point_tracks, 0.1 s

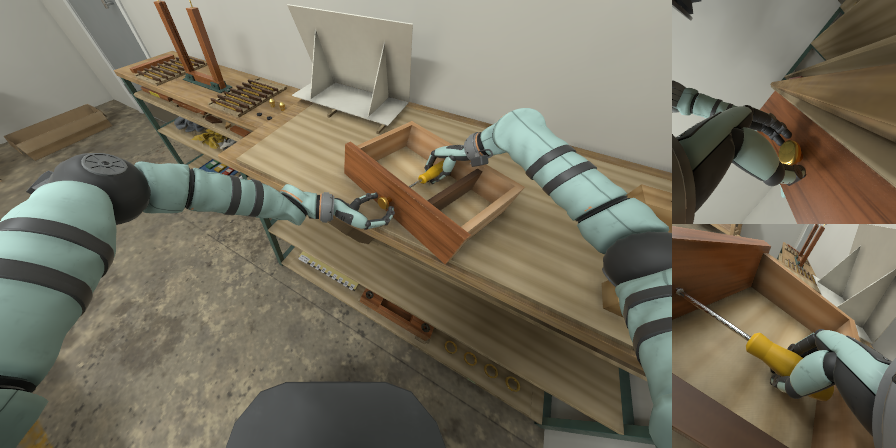R 254 -119 620, -18 69 70, -56 -66 50, 0, tips 12 34 103, 20 45 105, 4 41 103. L 104 -46 538, 81 -46 36, -58 -71 39, 38, tips 12 -14 104, 20 -65 105, 5 -64 105. Base. Head 0 42. Camera 462, 0 -60 -80
0: (454.9, 135.1, 0.535)
1: (433.3, 180.2, 0.614)
2: (427.6, 176.0, 0.625)
3: (0.012, 0.034, 0.103)
4: (0.020, 0.045, 0.105)
5: (0.004, 0.041, 0.103)
10: (338.4, 227.7, 0.495)
11: (372.1, 194.9, 0.549)
12: (388.6, 212.0, 0.527)
13: (0.012, -0.014, 0.104)
14: (0.020, -0.065, 0.105)
15: (0.005, -0.064, 0.105)
base: (0.000, 0.000, 0.000)
head: (-0.001, 0.733)

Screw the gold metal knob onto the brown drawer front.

0: (454.4, 135.0, 0.535)
1: (433.0, 180.2, 0.614)
2: (427.2, 176.0, 0.624)
3: (0.016, 0.048, 0.098)
4: (0.017, 0.033, 0.100)
10: (338.1, 227.7, 0.495)
11: (371.7, 199.0, 0.559)
12: (389.4, 207.8, 0.516)
13: (0.012, -0.013, 0.104)
14: (0.020, -0.064, 0.105)
